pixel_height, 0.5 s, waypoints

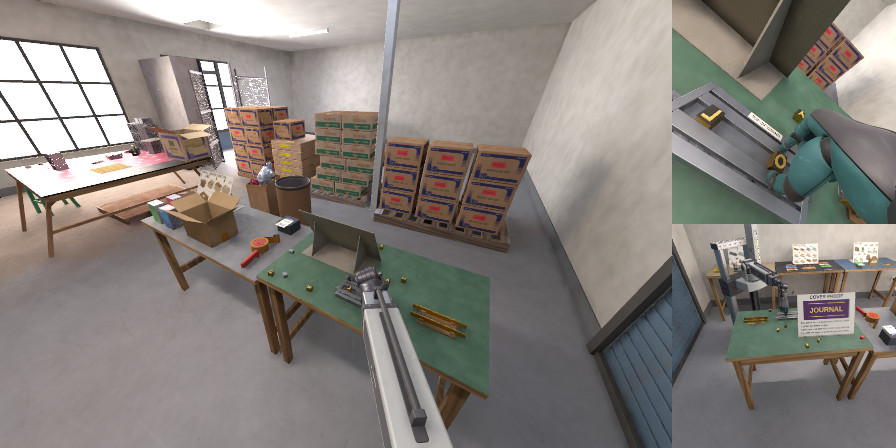R 156 750 665, 0 100 -1, 53 1 85, 13, tips 16 23 122, 15 69 123, 7 33 71, -8 29 66, -17 31 58. Base. Camera 786, 0 51 86, 100 0 0

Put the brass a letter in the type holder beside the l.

R372293054500500500501t499501500i500502500m500502512r499502509l500501508 B500500500
